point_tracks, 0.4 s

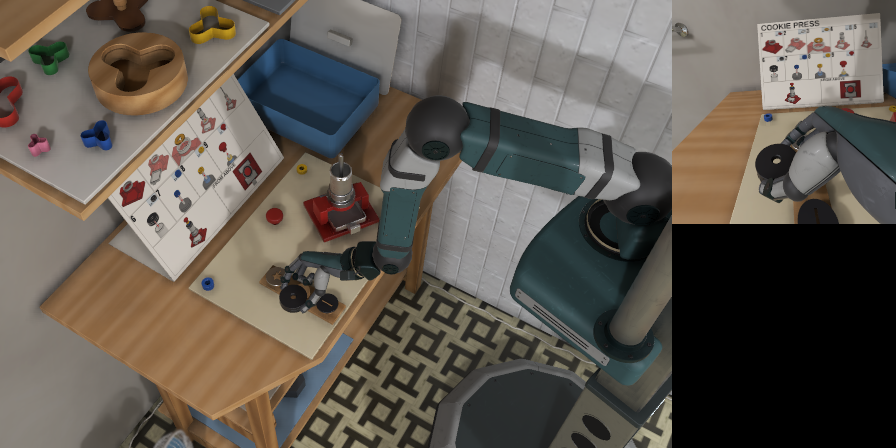R -85 145 1568, -55 78 31, -63 -63 46, 34, tips 15 12 124, 15 78 125, 7 44 64. Base. Camera 1426, -1 -59 -81
0: (325.3, 249.0, 1.531)
1: (301.4, 303.0, 1.556)
2: (285.5, 285.2, 1.581)
3: (0.015, 0.012, 0.124)
4: (0.015, 0.078, 0.125)
5: (0.007, 0.044, 0.064)
base: (0.000, 0.000, 0.000)

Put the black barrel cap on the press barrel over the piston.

0: (343.2, 200.3, 1.512)
1: (311.9, 249.8, 1.546)
2: (302.4, 236.2, 1.566)
3: (0.016, 0.026, 0.123)
4: (0.016, 0.064, 0.123)
5: (0.007, 0.044, 0.063)
